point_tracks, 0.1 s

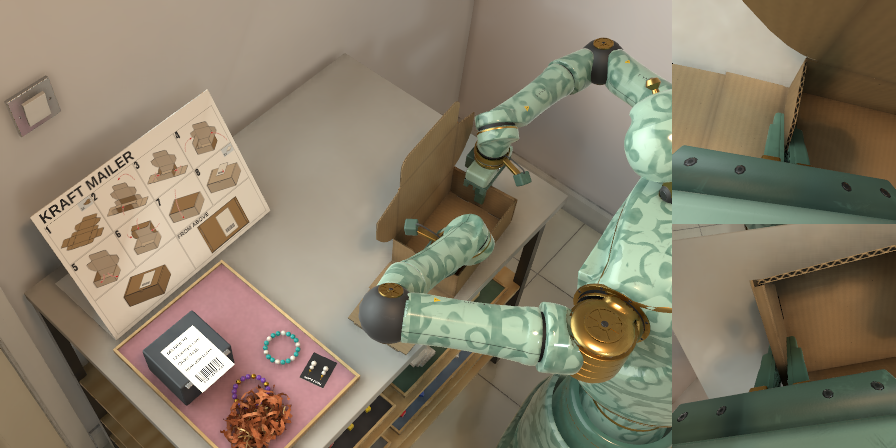R 308 -61 1801, 0 59 81, -59 66 -47, 9. L 156 86 1720, -40 28 87, 58 -66 48, 3. Base. Camera 1463, 0 -59 -81
0: (489.2, 157.2, 1.704)
1: (484.4, 189.8, 1.808)
2: (477.5, 198.5, 1.794)
10: (442.9, 250.9, 1.615)
11: (415.5, 262.1, 1.725)
12: (409.5, 269.7, 1.715)
base: (0.000, 0.000, 0.000)

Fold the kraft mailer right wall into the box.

0: (488.5, 157.6, 1.704)
1: (483.2, 190.9, 1.807)
2: (477.5, 198.3, 1.795)
10: (442.7, 253.0, 1.620)
11: (414.5, 263.7, 1.730)
12: (409.2, 270.5, 1.720)
